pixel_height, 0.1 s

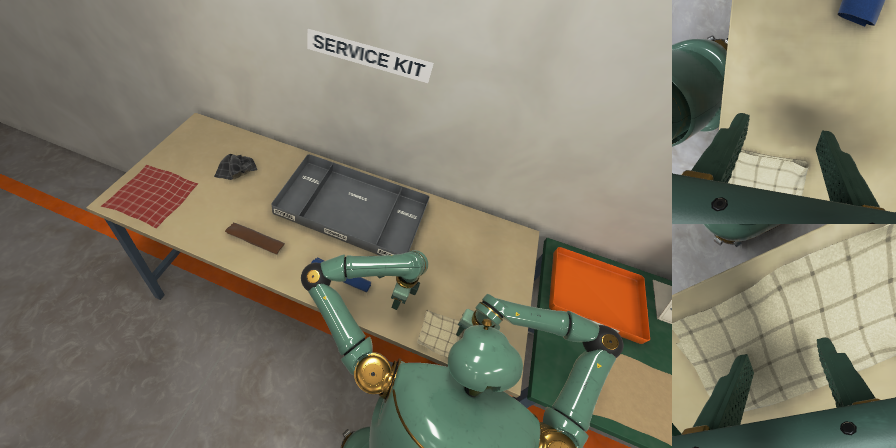R 525 1213 500, 0 100 -1, -84 1 54, 57. L 286 1151 608, 0 100 1, 40 0 92, 60. Base. Camera 1287, 5 78 62, 100 -7 0

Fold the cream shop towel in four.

R466334075500484500500 L395294142500500500500 B500500500
